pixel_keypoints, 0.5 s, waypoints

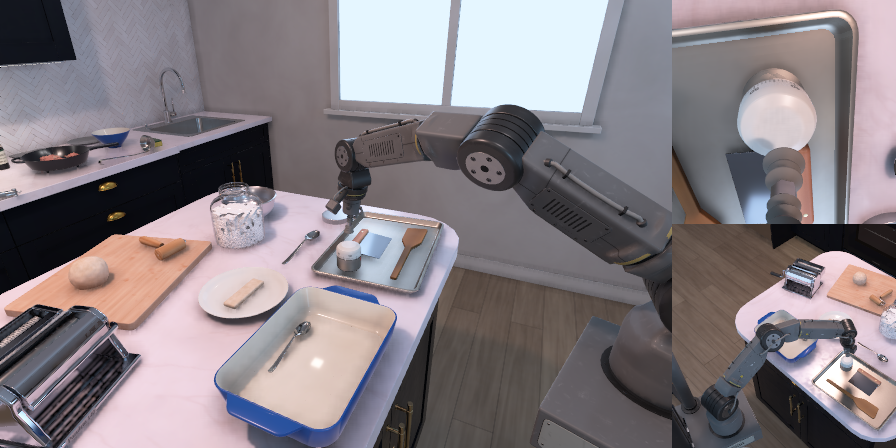R 31 18 982, -6 87 49, -96 -18 20, 40. Base. Camera 542, -2 -90 -43

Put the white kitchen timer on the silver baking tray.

R535426446524489480502470466 B500500500
